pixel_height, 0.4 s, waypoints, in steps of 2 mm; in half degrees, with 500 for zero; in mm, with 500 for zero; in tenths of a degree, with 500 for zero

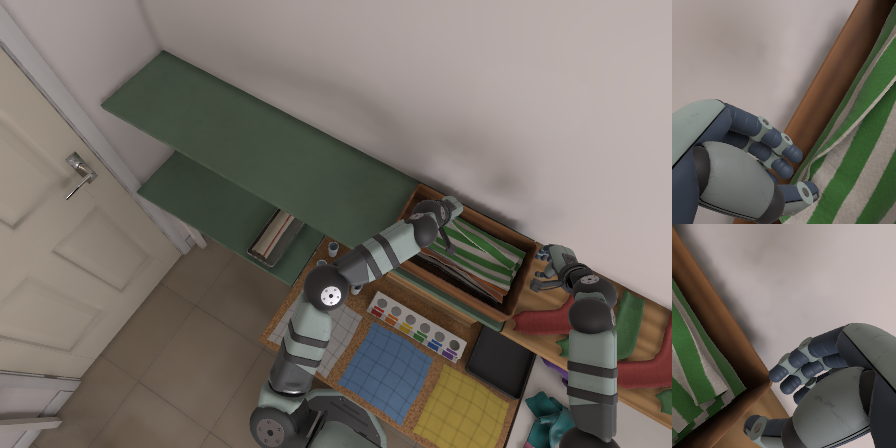R 537 843 298, -1 99 10, 27 -10 96, 30, tips 13 18 104, 17 60 105, 3 61 105, -11 61 102. L 344 902 437, 10 99 8, -75 13 -64, 15, tips 13 -26 105, 18 -55 105, 4 -52 106, -11 -53 102. Base. Camera 1431, 5 91 42, 100 -6 0

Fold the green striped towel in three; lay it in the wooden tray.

R554281309499485505499t500500500i500501500m501501500r501500499 L449226262501509498489t500495500i500506500m500504500r500505500 B500501500
